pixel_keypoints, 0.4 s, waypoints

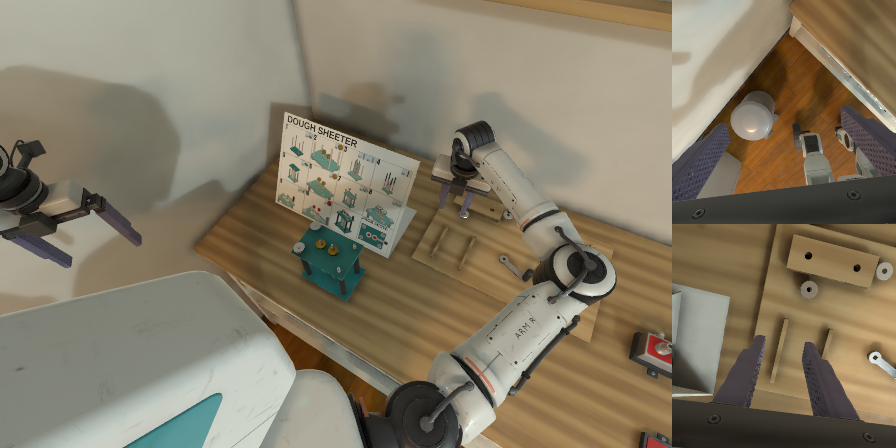R 307 -46 889, 15 46 88, 88 34 -32, 43. L -467 50 671, 10 54 84, 95 -30 8, 128. Base. Camera 890, -10 -54 -84

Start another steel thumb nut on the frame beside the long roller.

R636440614618466602640479602 L217486500 B500500500
